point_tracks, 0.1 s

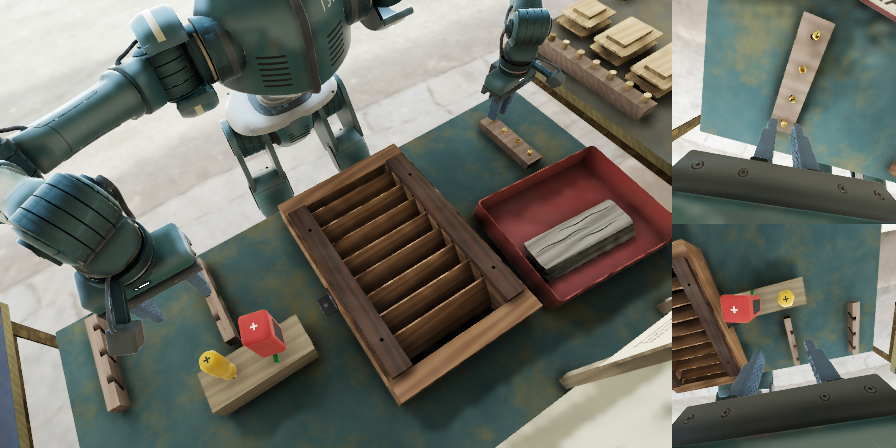R -202 97 500, 8 49 87, -86 48 -19, 56. L 374 -260 897, 9 49 87, -81 55 -22, 20. Base. Camera 743, -8 -49 -87
0: (127.7, 261.2, 0.396)
1: (205.4, 283.2, 0.508)
2: (150.2, 313.9, 0.493)
10: (512.9, 66.9, 0.793)
11: (490.6, 114.6, 0.892)
12: (503.1, 106.2, 0.901)
base: (0.000, 0.000, 0.000)

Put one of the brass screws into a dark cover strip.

0: (127.7, 261.1, 0.396)
1: (205.5, 283.1, 0.508)
2: (150.3, 313.8, 0.493)
10: (512.6, 68.5, 0.795)
11: (490.4, 115.8, 0.895)
12: (502.8, 107.4, 0.904)
